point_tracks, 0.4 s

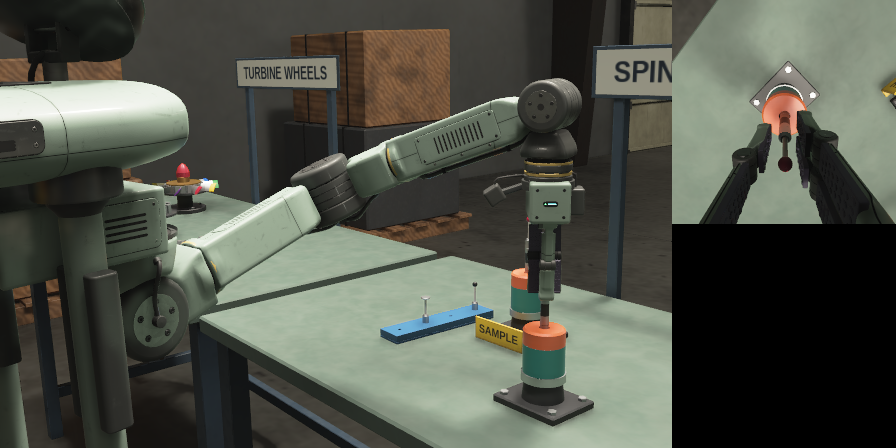R 290 83 1088, 3 98 21, 16 -21 96, 24. Base. Camera 502, -3 -98 -21
0: (546.5, 197.6, 1.063)
1: (545.9, 287.3, 1.067)
2: (542.9, 278.3, 1.109)
base: (0.000, 0.000, 0.000)

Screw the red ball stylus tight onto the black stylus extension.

0: (542.1, 151.2, 1.044)
1: (546.2, 242.7, 1.045)
2: (543.2, 235.7, 1.088)
